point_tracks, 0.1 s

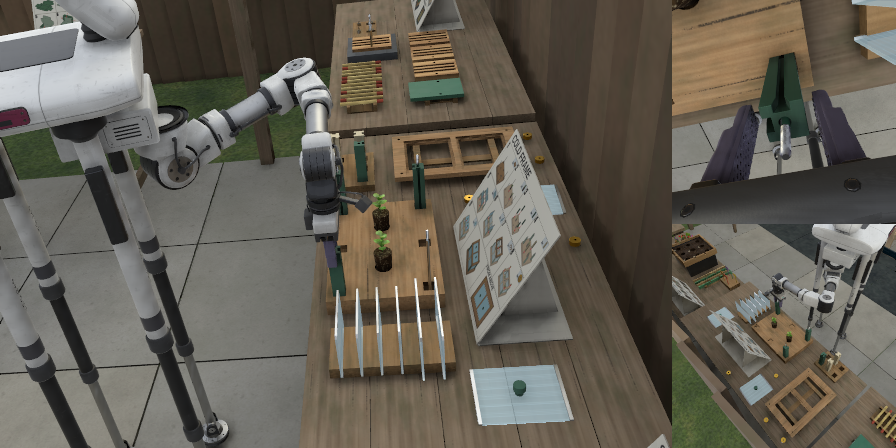R -8 65 1527, 12 82 56, -3 57 -82, 44. Base. Camera 1058, -11 -82 -56
0: (324.1, 206.5, 1.460)
1: (331.9, 244.4, 1.553)
2: (331.0, 262.3, 1.501)
base: (0.000, 0.000, 0.000)

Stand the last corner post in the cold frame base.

0: (322.5, 189.7, 1.442)
1: (330.7, 228.7, 1.536)
2: (329.2, 246.5, 1.484)
